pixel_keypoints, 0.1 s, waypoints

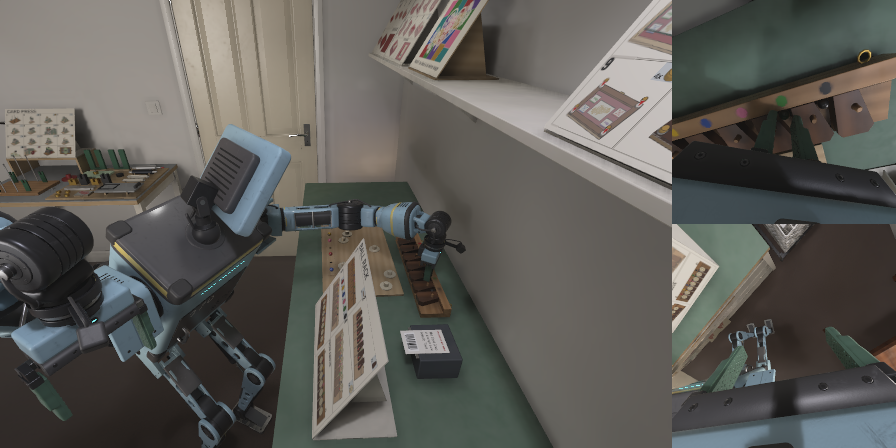R -316 205 459, 0 86 50, -47 45 -76, 110. L 324 180 1157, -1 86 51, -49 45 -75, 21. Base. Camera 793, 0 -86 -51

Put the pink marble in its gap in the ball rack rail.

R239624501315669501222779501 L594521493587569493590559494 B500499500
